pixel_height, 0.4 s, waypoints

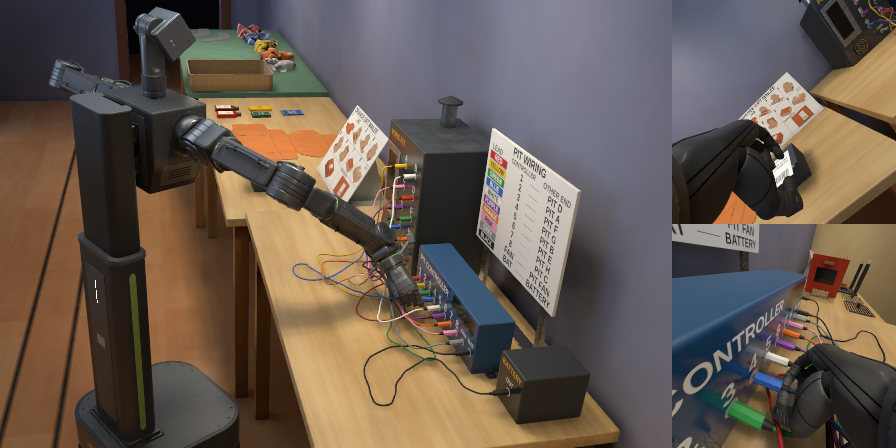R 267 959 1611, 49 86 13, 22 2 -98, 0, tips 14 33 89, 16 46 91, 5 38 53, -9 36 47, -18 35 43. L -409 832 2387, 34 94 8, -91 35 -21, 13, tips 14 -21 90, 14 -58 91, 5 -36 62, -8 -34 56, -18 -33 50. Base. Camera 994, 2 42 91, 100 -5 0

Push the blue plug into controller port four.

R421302035515499504501t502509495i502489494m500499501r500500500l500500500 L204145161500500500501t500500500i499500500m500500500r500500499l500500499 B500500500
